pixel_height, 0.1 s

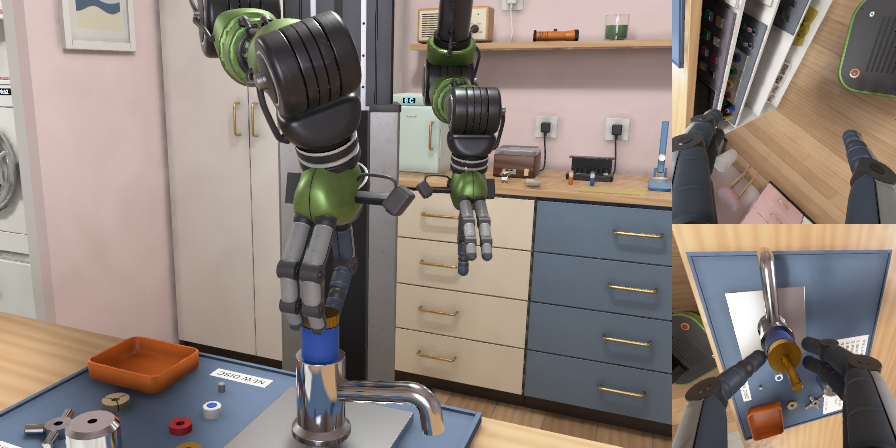R -15 227 607, -8 98 -19, -40 -21 -89, 39, tips 0 -28 146, 12 27 147, -12 28 146. L 213 291 1007, -2 90 -44, 3 44 90, 126, tips 0 75 145, 12 -74 147, -12 -74 147. Base. Camera 375, 0 22 97, 100 0 0

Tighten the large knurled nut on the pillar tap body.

R319309149501426500500t500501500i500500500m500500500 L470258084500500500500 B500500500
